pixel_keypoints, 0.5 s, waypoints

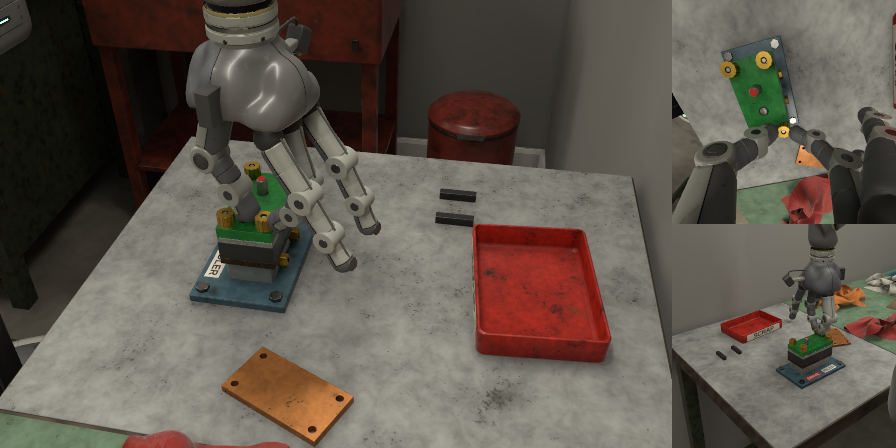R -71 -16 697, 3 80 60, 88 27 -40, 12, tips 0 -19 175, 30 99 175, 0 16 177, -30 104 173. Base. Camera 512, -3 -80 -60

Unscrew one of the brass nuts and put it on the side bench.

R414301496423453509428486483t500496500i500508496m500504500r500503498 B500500500
